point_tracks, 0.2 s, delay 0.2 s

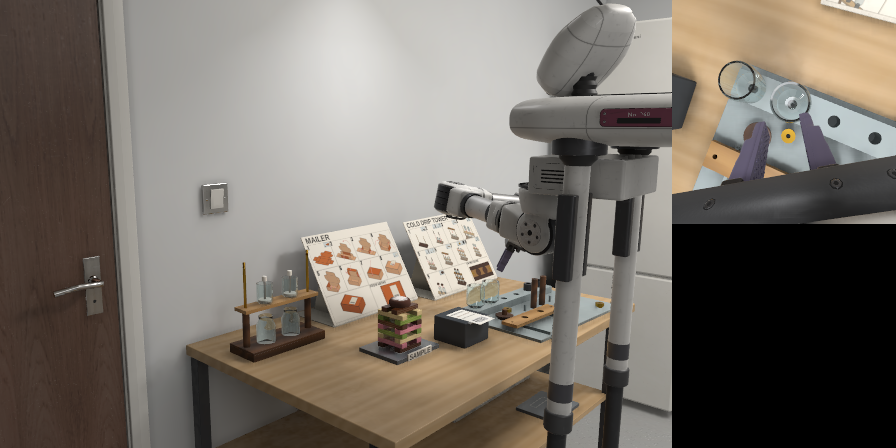R 535 137 2003, -39 89 25, 24 -16 96, 33. Base. Camera 1419, -1 -99 -17
0: (517.2, 232.6, 1.973)
1: (500.1, 267.1, 1.977)
2: (499.9, 263.3, 2.028)
base: (0.000, 0.000, 0.000)

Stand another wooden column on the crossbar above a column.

0: (543.7, 233.8, 2.007)
1: (527.8, 268.1, 2.007)
2: (525.5, 264.3, 2.059)
